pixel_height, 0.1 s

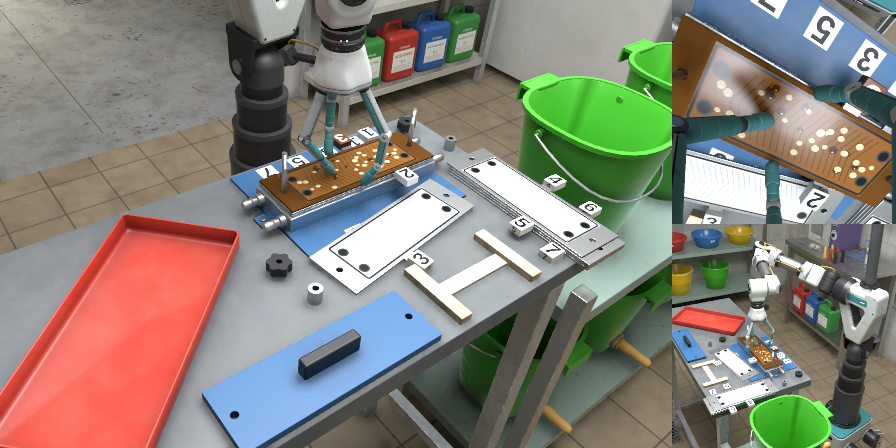R 42 536 795, 5 100 4, 80 -6 60, 62, tips 0 -17 194, 46 12 199, -45 12 199. Base. Camera 587, 4 63 77, 100 -7 0

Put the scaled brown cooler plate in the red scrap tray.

R339165051502500497485t500500500i464494493m536494493 B500500500
